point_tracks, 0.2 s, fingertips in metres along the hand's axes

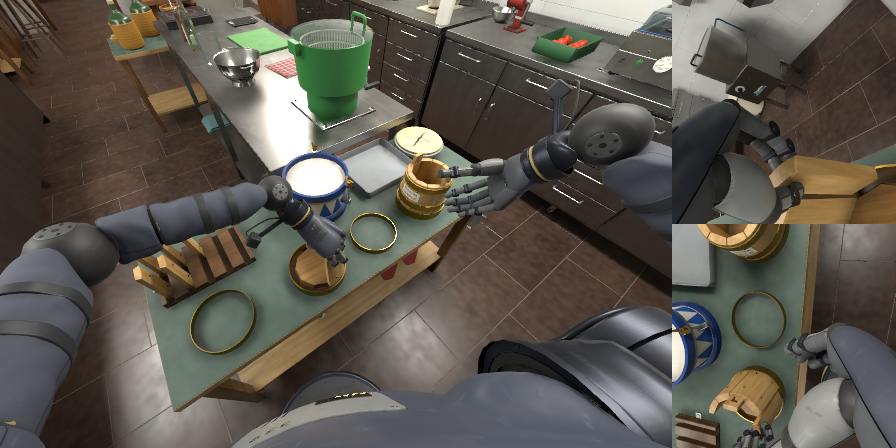R 222 -74 496, -87 11 47, 48 28 83, 96, tips 15 -12 123, 21 106 124, 4 106 125, -13 107 122, -28 104 102. L -9 84 632, 25 43 87, -74 -49 46, 12, tips 15 -32 124, 24 -59 126, 6 -59 125, -10 -43 56, -22 -42 51. Base. Head -14 53. Camera 1528, 0 -60 -80
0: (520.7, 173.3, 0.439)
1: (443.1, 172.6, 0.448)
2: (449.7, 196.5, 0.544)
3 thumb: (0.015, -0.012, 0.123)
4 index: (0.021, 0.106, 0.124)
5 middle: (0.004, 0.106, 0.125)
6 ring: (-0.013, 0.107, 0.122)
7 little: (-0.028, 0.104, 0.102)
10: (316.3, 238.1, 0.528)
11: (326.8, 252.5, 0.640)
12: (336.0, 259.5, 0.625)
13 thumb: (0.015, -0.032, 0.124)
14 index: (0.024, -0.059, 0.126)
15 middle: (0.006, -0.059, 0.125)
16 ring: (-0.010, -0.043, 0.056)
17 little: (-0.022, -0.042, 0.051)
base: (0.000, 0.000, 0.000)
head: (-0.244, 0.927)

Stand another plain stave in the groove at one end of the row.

0: (520.5, 173.3, 0.439)
1: (442.8, 172.7, 0.447)
2: (449.5, 196.5, 0.543)
10: (316.0, 239.2, 0.532)
11: (328.2, 254.5, 0.640)
12: (333.9, 258.9, 0.631)
13 thumb: (0.018, -0.054, 0.115)
14 index: (0.021, -0.046, 0.122)
15 middle: (0.006, -0.049, 0.120)
16 ring: (-0.010, -0.044, 0.055)
17 little: (-0.021, -0.042, 0.051)
